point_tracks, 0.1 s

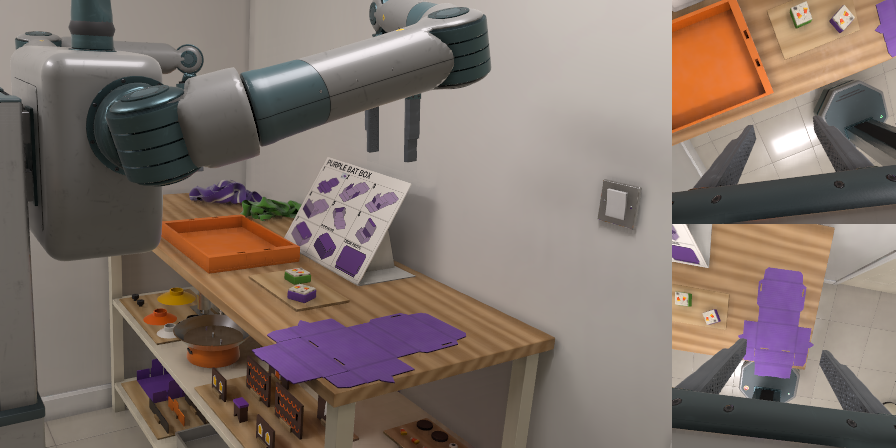R 108 -144 1384, 1 96 29, 55 24 -80, 109. L -355 -149 1778, 2 98 19, 33 17 -93, 86. Base. Camera 1482, 6 -97 -25
0: (390.6, 87.7, 1.349)
1: (370.6, 144.7, 1.436)
2: (410.9, 154.8, 1.333)
10: (191.3, 115.7, 1.755)
11: (197.4, 165.8, 1.729)
12: (191.1, 161.8, 1.827)
base: (0.000, 0.000, 0.000)

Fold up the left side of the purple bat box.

0: (390.1, 122.3, 1.352)
1: (371.2, 176.8, 1.438)
2: (410.3, 189.3, 1.340)
10: (190.6, 143.2, 1.750)
11: (194.4, 192.9, 1.720)
12: (195.5, 189.7, 1.813)
base: (0.000, 0.000, -0.001)
